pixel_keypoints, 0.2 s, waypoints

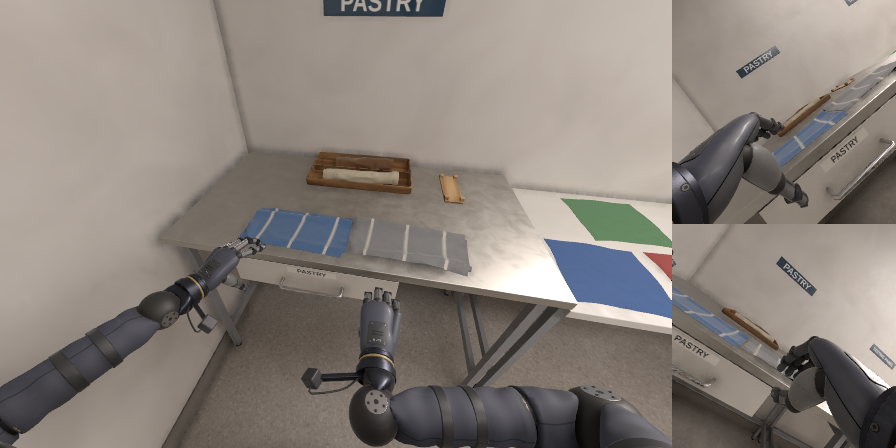R 77 191 580, 12 11 99, 12 -99 10, 24, tips 15 27 124, 21 66 125, 4 67 125, -13 67 121, -28 68 110. L -219 110 681, 37 17 91, -37 93 -2, 96, tips 15 12 123, 21 -104 125, 4 -106 125, -12 -105 122, -28 -102 104. Base. Head 11 40. Camera 1450, 0 -77 -64

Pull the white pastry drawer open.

R534648500532643499534609500t500499500i500500500m500500500r500500500l500500500 L380559500t500497501i500501500m500500499r500499500l500499500 E500500
